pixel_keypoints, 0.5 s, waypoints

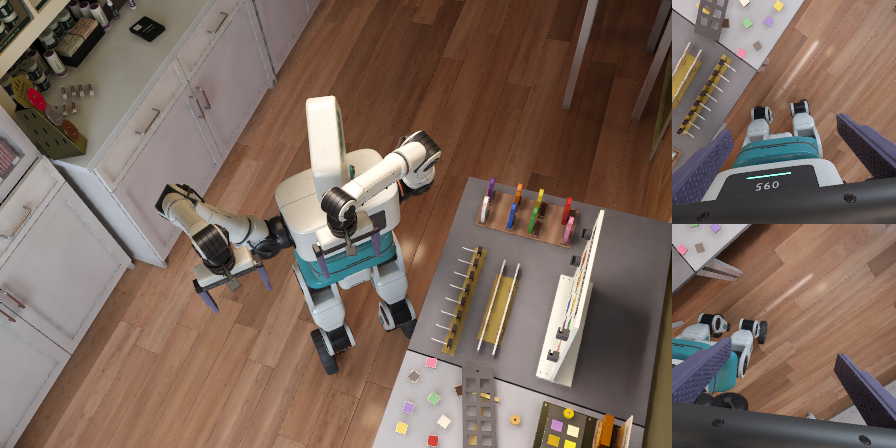R -234 177 1532, 13 54 83, -92 38 -10, 128. L 39 96 1570, 13 54 83, -92 38 -11, 128. Base. Camera 1897, -13 -54 -83

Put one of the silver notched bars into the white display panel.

R392571500 L510518500 B500500673
